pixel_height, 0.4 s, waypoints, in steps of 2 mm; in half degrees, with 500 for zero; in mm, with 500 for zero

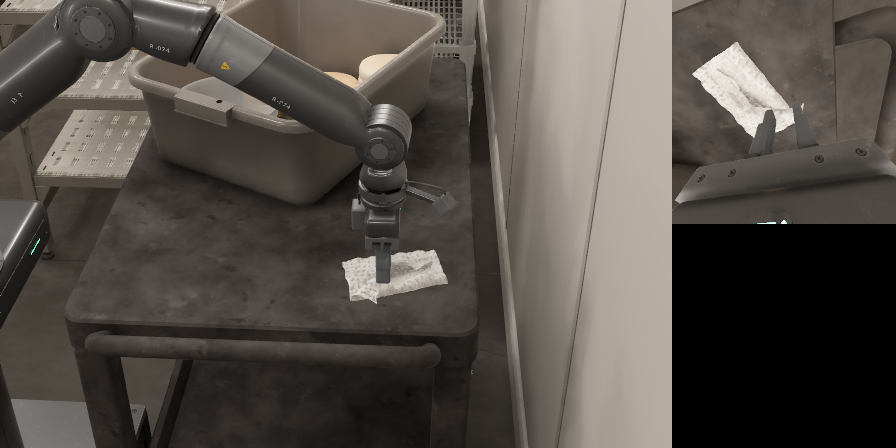R 52 901 1179, 1 100 0, -8 0 -100, 26. Camera 1781, -1 57 82, 100 2 0

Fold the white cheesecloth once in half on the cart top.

R367275441500501500500
